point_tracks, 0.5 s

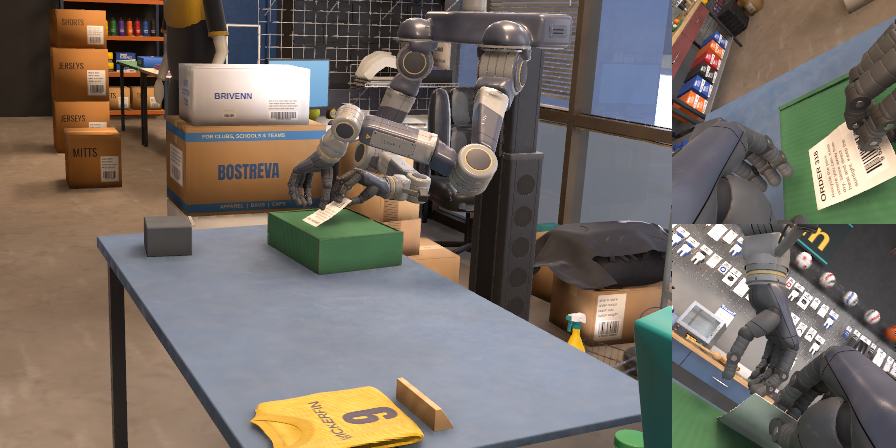R 12 -58 2167, -76 59 -27, -44 -78 -45, 0, tips 15 41 123, 21 52 124, 4 52 122, -12 51 120, -28 53 109. L -51 -53 2095, -4 97 25, 70 20 -69, 36, tips 15 -21 125, 21 -73 126, 4 -72 125, -13 -73 122, -27 -75 109. Base. Camera 1385, 3 -97 -23
0: (375.9, 172.3, 2.199)
1: (341.6, 202.8, 2.171)
2: (338.1, 196.5, 2.162)
3: (0.015, 0.041, 0.123)
4: (0.021, 0.052, 0.124)
5: (0.004, 0.052, 0.122)
6: (-0.012, 0.051, 0.120)
7: (-0.028, 0.053, 0.109)
10: (315.7, 152.2, 2.065)
11: (321.9, 203.4, 2.075)
12: (306.0, 199.1, 2.114)
13: (0.015, -0.021, 0.125)
14: (0.021, -0.073, 0.126)
15: (0.004, -0.072, 0.125)
16: (-0.013, -0.073, 0.122)
17: (-0.027, -0.075, 0.109)
base: (0.000, 0.000, 0.000)

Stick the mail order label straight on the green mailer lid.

0: (377.7, 178.4, 2.206)
1: (343.5, 209.0, 2.179)
2: (340.1, 202.7, 2.170)
3: (0.014, 0.049, 0.120)
4: (0.020, 0.045, 0.121)
5: (0.004, 0.048, 0.120)
10: (319.2, 155.2, 2.096)
11: (325.2, 205.7, 2.107)
12: (309.6, 201.4, 2.145)
17: (-0.028, -0.075, 0.109)
